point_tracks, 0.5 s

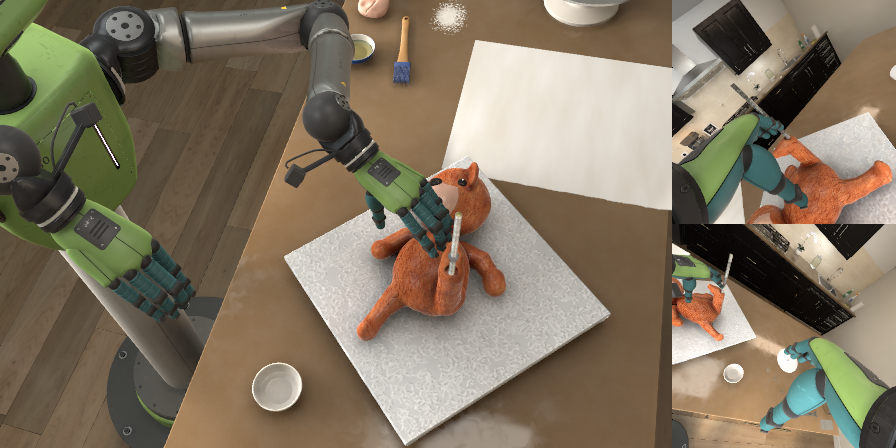R -234 63 883, 8 53 84, 88 37 -31, 96, tips 15 -12 123, 21 106 124, 4 106 125, -13 107 122, -28 104 102. L 110 18 1108, 33 68 65, -66 -33 67, 96, tips 15 12 123, 21 -106 124, 4 -106 125, -13 -107 122, -28 -104 102. Camera 1183, -8 -53 -84
0: (113.2, 222.8, 0.781)
1: (109.9, 256.3, 0.901)
2: (184.2, 292.7, 0.865)
3: (0.015, -0.012, 0.123)
4: (0.021, 0.106, 0.124)
5: (0.004, 0.106, 0.125)
6: (-0.013, 0.107, 0.122)
7: (-0.028, 0.104, 0.102)
10: (383.8, 178.7, 1.029)
11: (379.4, 222.2, 1.147)
12: (433.9, 247.4, 1.069)
13: (0.015, 0.012, 0.123)
14: (0.021, -0.106, 0.124)
15: (0.004, -0.106, 0.125)
16: (-0.013, -0.107, 0.122)
17: (-0.028, -0.104, 0.102)

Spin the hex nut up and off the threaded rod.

0: (113.6, 223.8, 0.781)
1: (110.1, 257.1, 0.901)
2: (184.4, 293.6, 0.865)
10: (380.5, 194.9, 1.014)
11: (376.2, 237.2, 1.132)
12: (431.1, 264.1, 1.054)
15: (0.004, -0.107, 0.125)
